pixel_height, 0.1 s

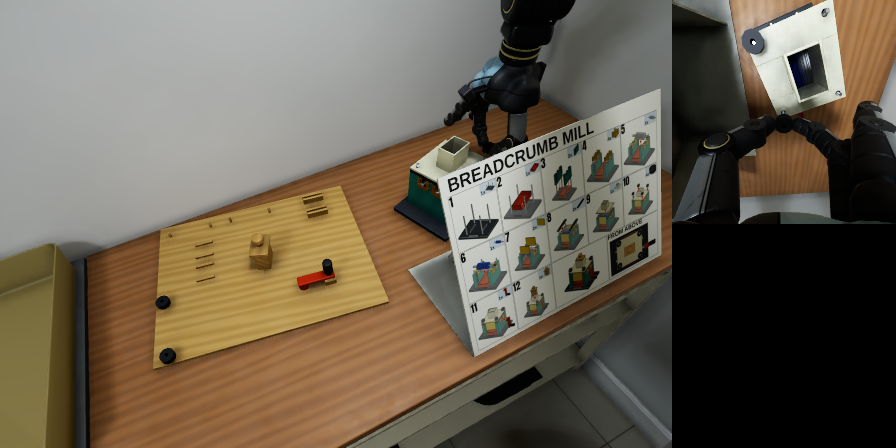R 272 487 636, -2 100 4, -35 -5 93, 20, tips 0 -23 175, 30 103 173, 0 20 177, -30 100 175. Base. Camera 653, -6 74 67, 100 8 0

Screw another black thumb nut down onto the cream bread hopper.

R489144161500500500485t500509497i500505497m500487495r500500500
